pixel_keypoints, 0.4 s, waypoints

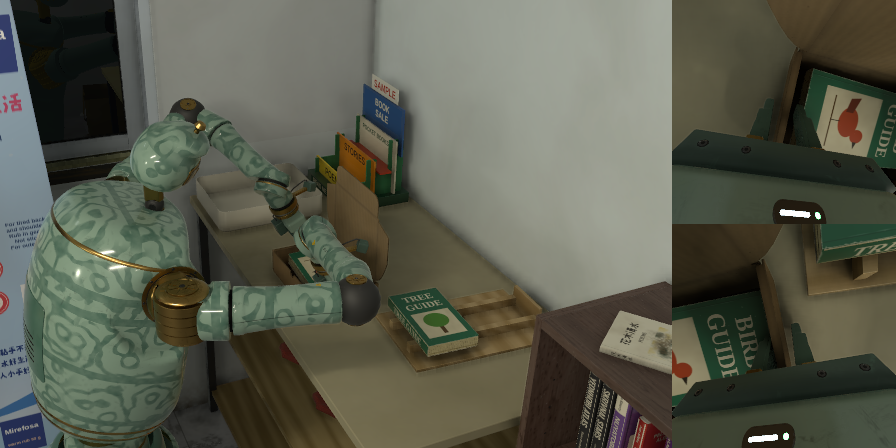R 30 182 1937, 36 74 57, 44 41 -80, 22. L -75 55 2116, 36 72 60, 44 43 -79, 29. Base. Camera 1877, 2 -89 -46

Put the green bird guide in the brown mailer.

R491559500507608500514619503 L449488504473548501465533504 B500500500
